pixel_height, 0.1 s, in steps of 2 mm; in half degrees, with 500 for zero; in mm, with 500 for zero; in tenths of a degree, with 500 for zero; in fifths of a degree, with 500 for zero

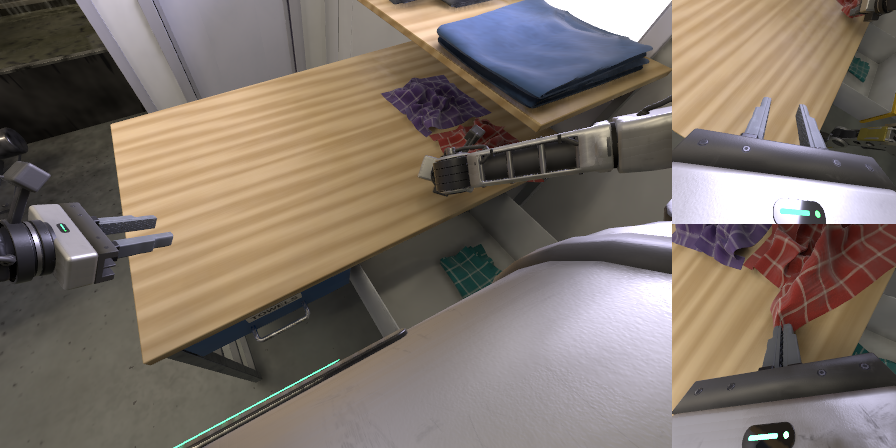R 258 508 469, 27 71 65, 92 0 -38, 2. L -276 367 223, 49 65 57, 76 0 -65, 36. Base. Head -26 57. Camera 1342, 0 84 54, 100 0 0

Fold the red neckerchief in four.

R426170419500492500499 L152229488502500498500 B500500500
